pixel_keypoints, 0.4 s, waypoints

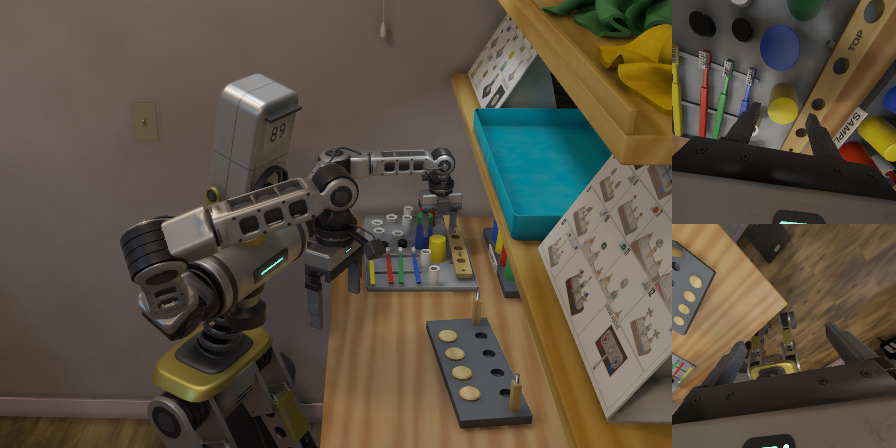R 0 130 1286, 1 89 46, -52 39 -76, 110. L 285 19 2154, 1 89 45, 99 -7 11, 64. Base. Camera 1932, -1 -89 -46

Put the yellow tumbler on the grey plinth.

R498521500 L602468507614524507585528507 B500500500
